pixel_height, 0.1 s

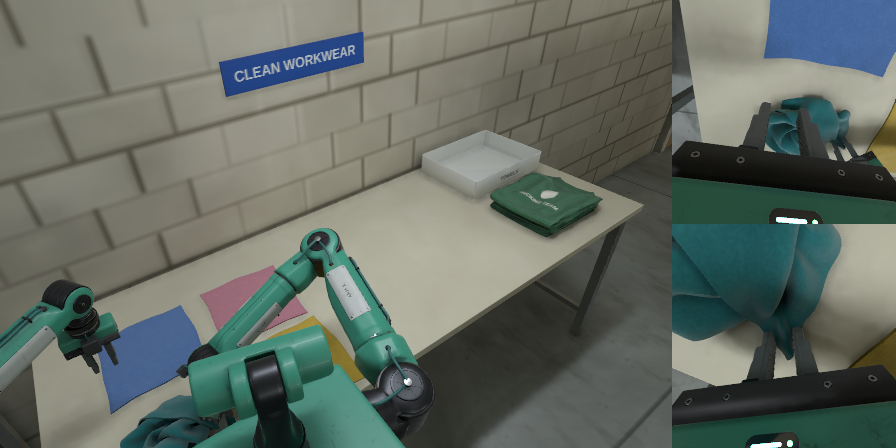R -329 1009 604, -1 100 -1, 23 2 97, 20. L -586 826 642, 0 100 -1, 84 0 54, 31. Base. Camera 1025, -3 58 81, 100 5 0

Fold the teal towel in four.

R225418015500500500497 L104362199 B500500500
